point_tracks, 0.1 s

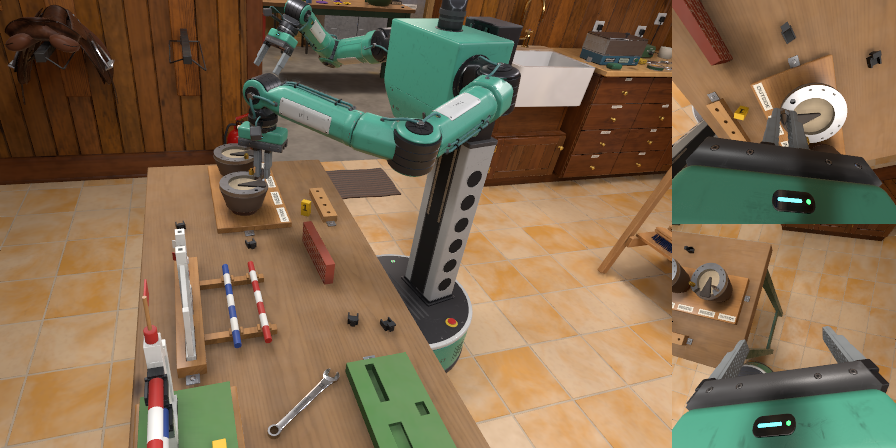R -235 -537 1575, -52 85 12, -63 -47 62, 110. L -186 -131 1173, -9 83 55, -97 -20 14, 12. Base. Camera 698, 9 -83 -55
0: (283.8, 33.6, 1.561)
1: (276.7, 70.4, 1.535)
2: (256.1, 60.4, 1.615)
10: (262.1, 126.7, 1.107)
11: (255.9, 170.2, 1.176)
12: (267.9, 172.5, 1.171)
base: (0.000, 0.000, 0.000)

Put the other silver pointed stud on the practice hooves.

0: (284.0, 33.6, 1.560)
1: (276.9, 70.3, 1.534)
2: (256.2, 60.3, 1.615)
10: (256.4, 131.5, 1.110)
11: (252.3, 175.1, 1.177)
12: (259.8, 176.6, 1.175)
